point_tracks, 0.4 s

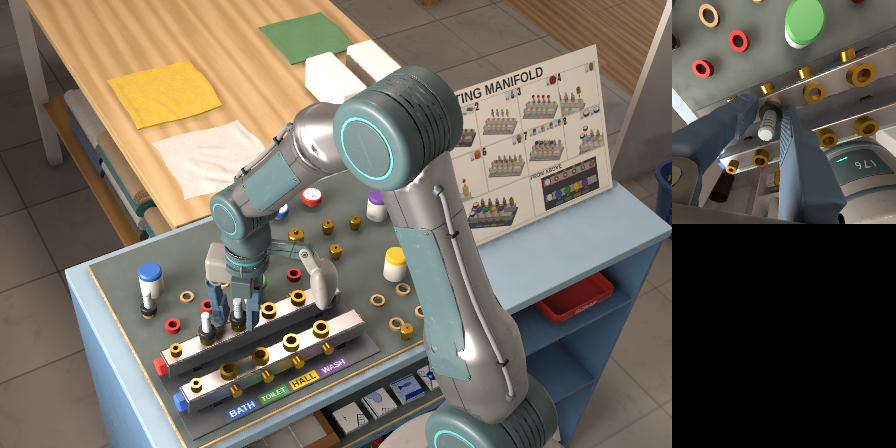R -142 153 1382, -5 72 70, 99 13 -5, 32. Base. Camera 1172, 5 -71 -70
0: (245.7, 266.9, 1.299)
1: (231.3, 315.0, 1.384)
2: (263.2, 319.3, 1.381)
base: (0.000, 0.000, 0.000)

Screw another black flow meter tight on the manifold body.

0: (244.0, 262.2, 1.306)
1: (232.0, 318.9, 1.379)
2: (260.0, 305.7, 1.401)
